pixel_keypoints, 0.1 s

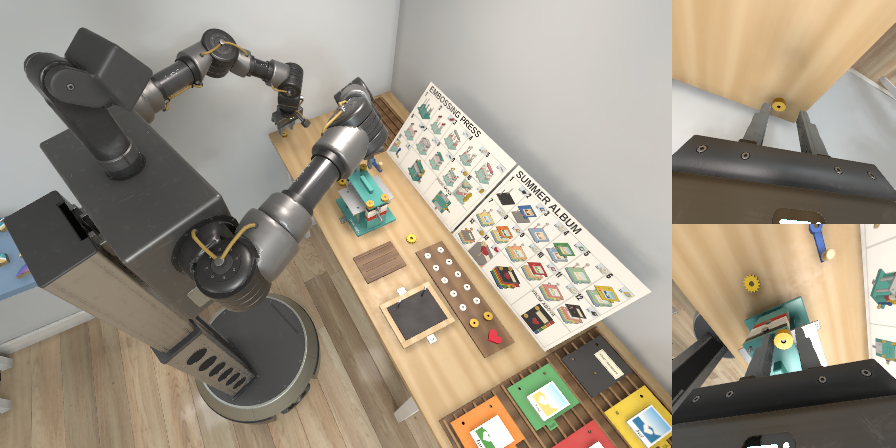R 90 -189 1165, 4 55 84, 96 -26 12, 31. L -197 -375 1401, -19 30 94, -76 56 -33, 38. Base. Camera 1027, -4 -54 -84

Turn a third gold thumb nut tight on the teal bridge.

R527372499521420494532406505 L451330500 B500500500
